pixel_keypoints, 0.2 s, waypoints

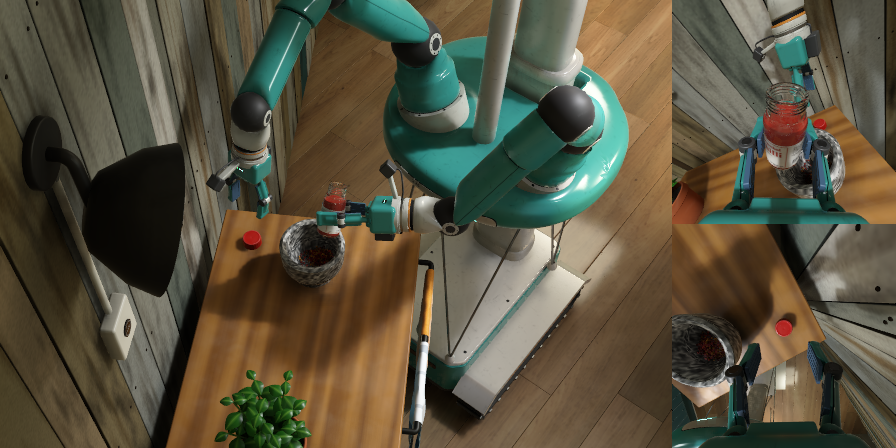R -173 -42 1834, -9 68 73, -80 -48 35, 60. L -16 -20 1742, -98 -2 20, 20 -38 90, 40. Camera 1580, -1 -59 -80

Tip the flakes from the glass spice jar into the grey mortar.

R413401500 L565486507506475506500496513
